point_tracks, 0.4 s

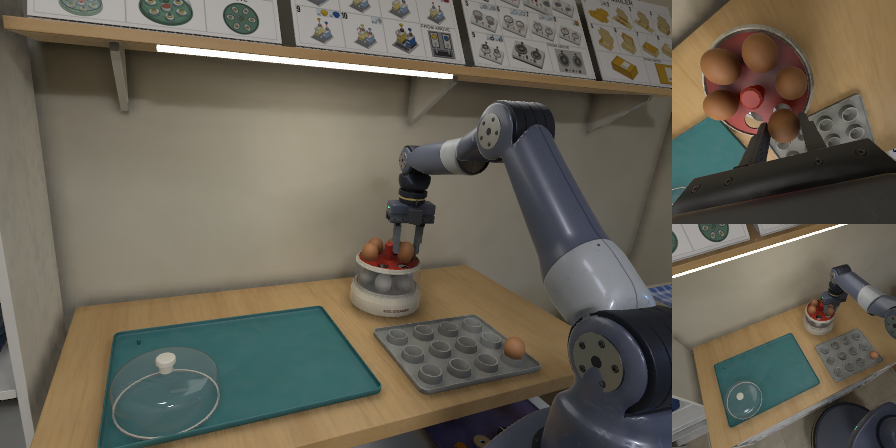R 178 62 1084, -7 95 29, 99 2 16, 42. Base. Camera 540, 7 -95 -29
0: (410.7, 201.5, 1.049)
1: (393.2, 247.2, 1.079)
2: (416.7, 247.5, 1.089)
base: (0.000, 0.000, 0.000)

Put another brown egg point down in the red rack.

0: (409.4, 205.9, 1.055)
1: (393.3, 251.2, 1.085)
2: (414.4, 251.4, 1.094)
